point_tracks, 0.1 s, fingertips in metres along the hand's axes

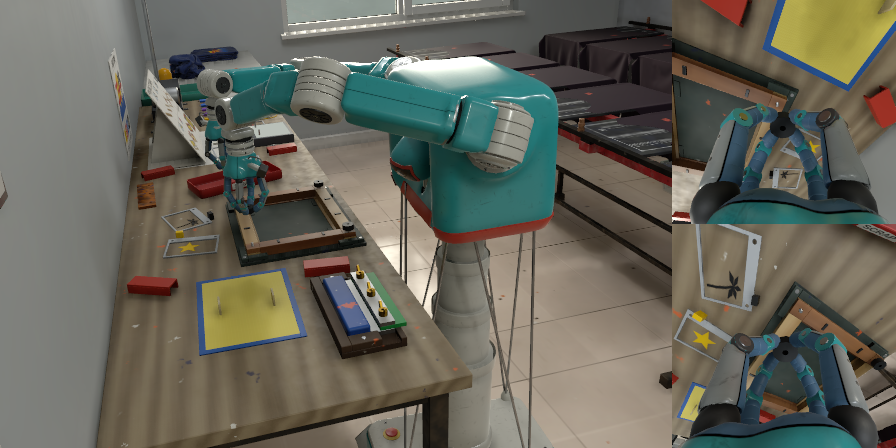R -290 -156 1672, 6 91 41, 100 -8 2, 21, tips 0 -15 123, 17 0 122, 0 19 123, -17 0 123. L -196 -38 1400, 5 91 41, -14 41 -90, 21, tips 0 17 122, 18 0 123, 0 -18 122, -16 0 123. Base. Camera 672, -6 -91 -41
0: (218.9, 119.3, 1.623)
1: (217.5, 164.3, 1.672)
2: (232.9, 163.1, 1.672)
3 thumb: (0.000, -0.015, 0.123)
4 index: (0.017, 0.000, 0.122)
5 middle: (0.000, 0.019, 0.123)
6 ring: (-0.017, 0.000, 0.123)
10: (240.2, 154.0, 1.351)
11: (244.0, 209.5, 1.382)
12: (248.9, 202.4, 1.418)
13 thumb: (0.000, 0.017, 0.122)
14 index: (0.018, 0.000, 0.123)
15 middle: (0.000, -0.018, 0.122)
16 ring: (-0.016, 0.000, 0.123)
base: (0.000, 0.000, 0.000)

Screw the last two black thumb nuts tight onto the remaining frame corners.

0: (218.5, 119.8, 1.623)
1: (219.9, 164.6, 1.672)
2: (229.7, 163.9, 1.672)
3 thumb: (0.000, -0.004, 0.117)
4 index: (0.003, 0.000, 0.115)
5 middle: (0.000, 0.002, 0.115)
6 ring: (0.000, 0.000, 0.115)
10: (239.5, 154.5, 1.351)
11: (244.2, 208.7, 1.388)
12: (247.3, 204.1, 1.411)
13 thumb: (0.000, 0.006, 0.117)
14 index: (0.003, 0.000, 0.115)
15 middle: (0.000, -0.003, 0.115)
16 ring: (0.001, 0.000, 0.114)
base: (0.001, 0.002, -0.049)
